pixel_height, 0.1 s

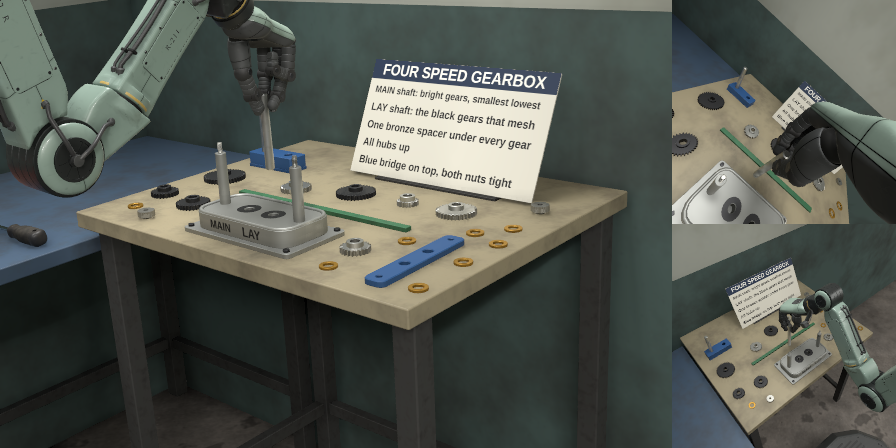R -135 294 1508, 3 100 5, 54 -6 84, 4, tips 20 42 148, 31 67 150, 8 64 149, -13 51 67. Base. Camera 494, -2 32 95, 100 6 0

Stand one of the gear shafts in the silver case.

R263102207499500500496t501508498i499494498m499496498r500499501 B500500500
